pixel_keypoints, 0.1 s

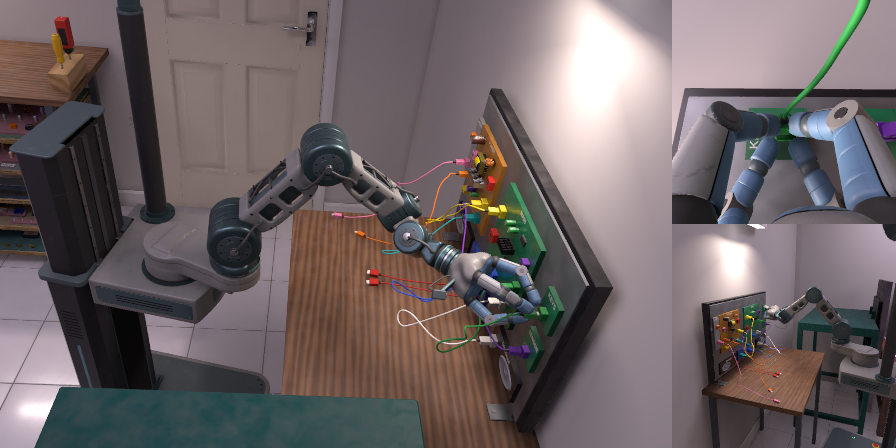R 355 157 1052, 74 47 -48, 40 26 88, 16, tips 0 -16 155, 17 0 155, 0 20 157, -20 0 157. Base. Camera 1068, 9 -78 -62

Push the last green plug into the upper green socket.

R638574502693623509694625497t500529481i456499461m500500500r500500500 B500500500
